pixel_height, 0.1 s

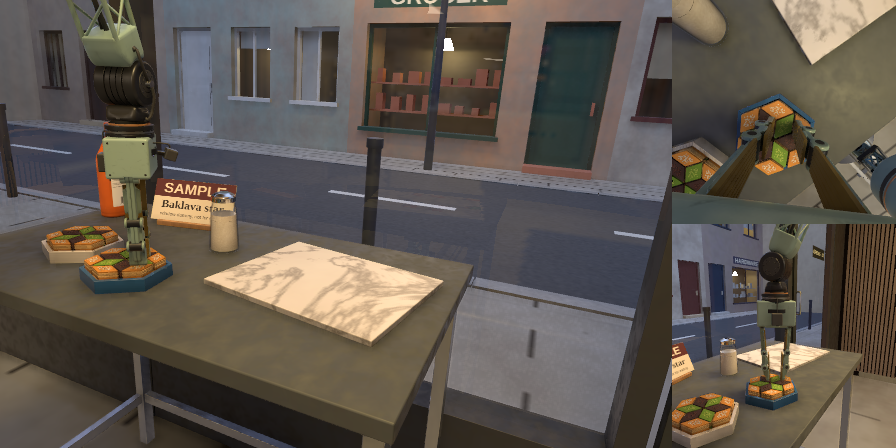R -399 352 933, 0 100 0, 24 0 -97, 38. Base. Camera 420, 1 28 96, 100 -5 0

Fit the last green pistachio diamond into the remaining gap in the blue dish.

R139247073500500500501 B500500500
